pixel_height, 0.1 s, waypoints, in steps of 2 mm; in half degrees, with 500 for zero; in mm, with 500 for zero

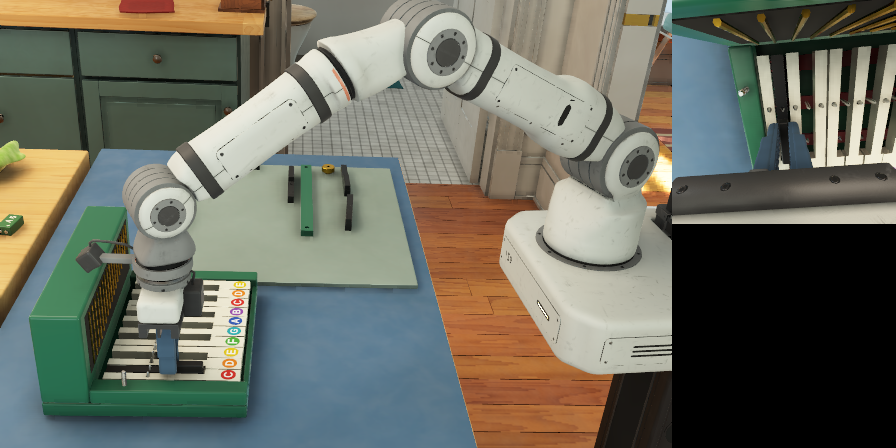R -180 634 810, 0 100 0, -4 0 100, 10. Camera 1571, 2 47 88, 100 -5 0

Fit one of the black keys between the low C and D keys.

R168359468500500501508
